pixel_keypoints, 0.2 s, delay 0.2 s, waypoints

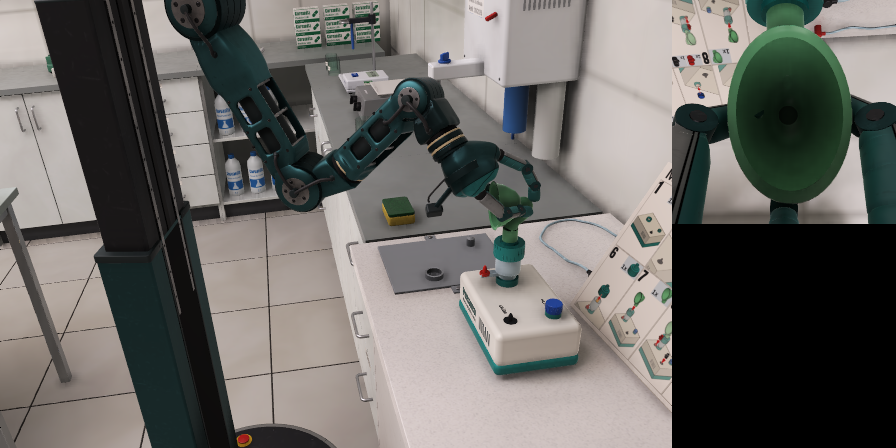R 307 -36 985, 83 45 32, 21 -79 57, 18, tips 0 -16 152, 19 11 152, -12 7 152. Base. Camera 682, -7 -89 -46

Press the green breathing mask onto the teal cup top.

R630413501685482497686448503t500493500i506503500m493504500 B500500500
